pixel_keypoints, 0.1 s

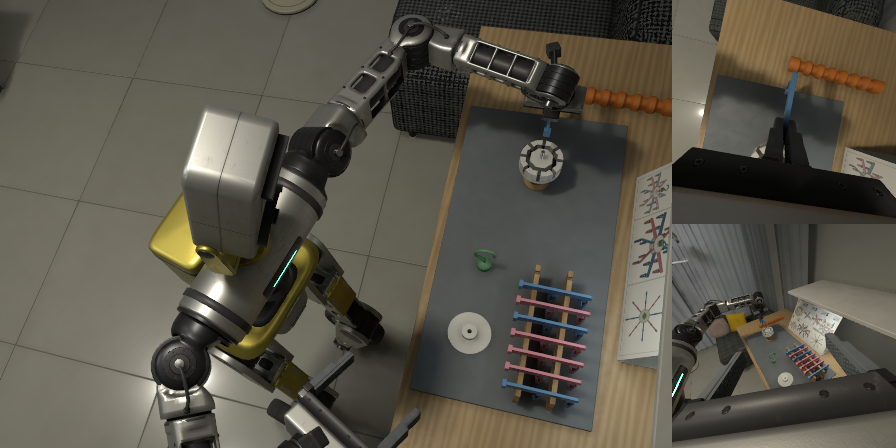R 56 222 924, 71 -55 45, 71 52 -48, 110. L 453 -246 1439, 25 2 97, 95 19 -25, 5. Base. Camera 1443, -16 -41 -90

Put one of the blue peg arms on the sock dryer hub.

R477837500 L714317524715335522707332521 B500500500
